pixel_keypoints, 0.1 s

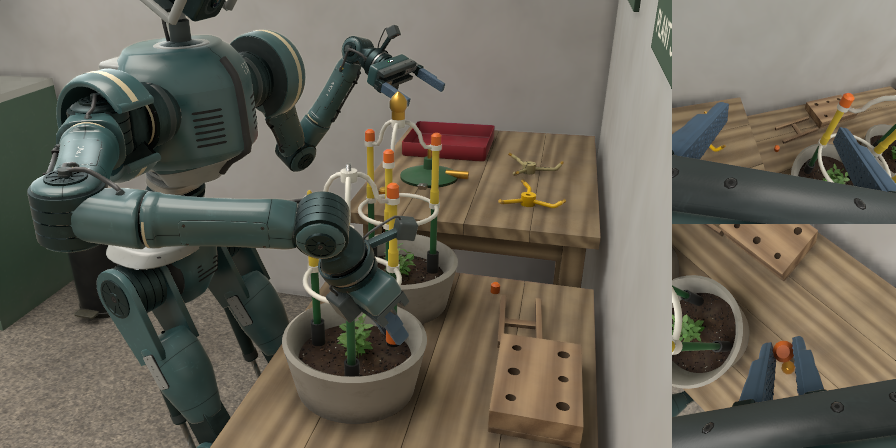R 75 141 879, 44 67 60, 55 33 -77, 19. L 193 -293 1461, 68 57 -46, -72 39 -57, 110. Base. Camera 776, -4 -91 -42

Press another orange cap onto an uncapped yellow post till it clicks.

R500518513534599504543609521 L547266500 B500500500
